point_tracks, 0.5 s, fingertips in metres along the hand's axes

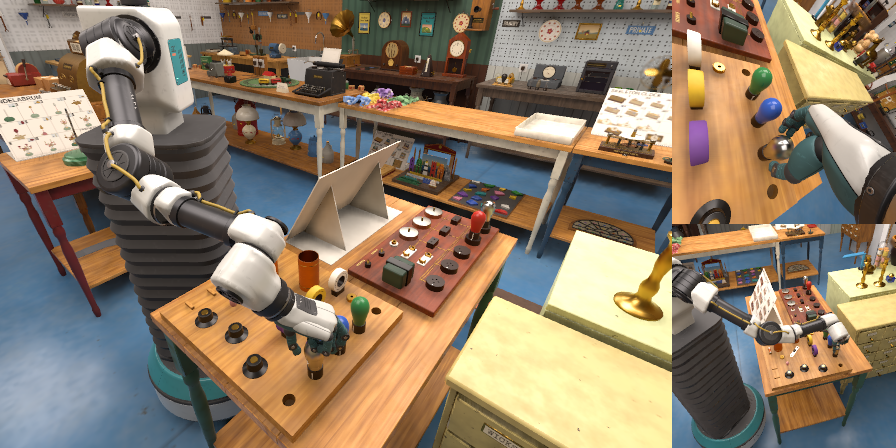R -40 227 636, -2 86 52, 98 -8 16, 48, tips 15 15 124, 24 78 125, 6 79 125, -10 40 66, -21 39 60. Base. Camera 597, 1 -86 -51
0: (312.1, 297.3, 0.574)
1: (294.8, 348.1, 0.630)
2: (331.5, 343.1, 0.641)
3 thumb: (0.015, 0.015, 0.124)
4 index: (0.024, 0.078, 0.125)
5 middle: (0.006, 0.079, 0.125)
6 ring: (-0.010, 0.040, 0.066)
7 little: (-0.021, 0.039, 0.060)
base: (0.000, 0.000, 0.000)

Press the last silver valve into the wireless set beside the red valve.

0: (312.1, 297.2, 0.574)
1: (298.6, 347.5, 0.632)
2: (327.9, 343.6, 0.640)
3 thumb: (0.015, 0.022, 0.124)
4 index: (0.024, 0.070, 0.125)
5 middle: (0.006, 0.072, 0.125)
6 ring: (-0.010, 0.040, 0.065)
